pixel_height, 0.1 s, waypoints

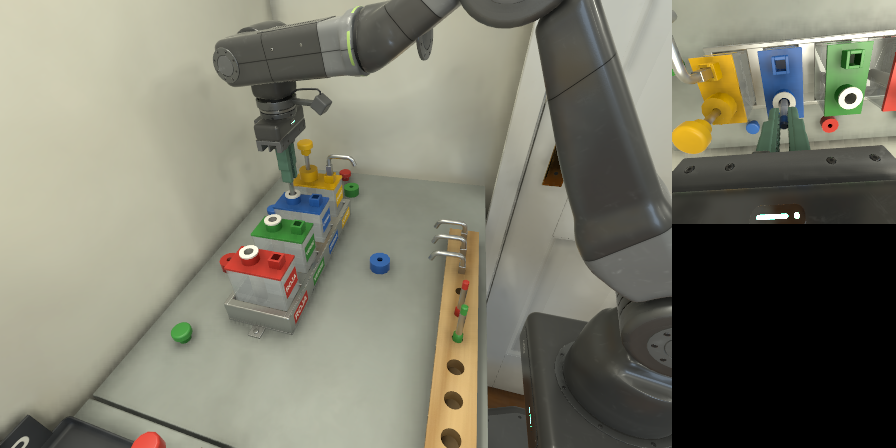R -115 333 606, 0 100 0, -31 0 -95, 9. Base. Camera 516, -4 61 79, 100 7 0

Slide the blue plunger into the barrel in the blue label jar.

R289175179500499500491 B500500500
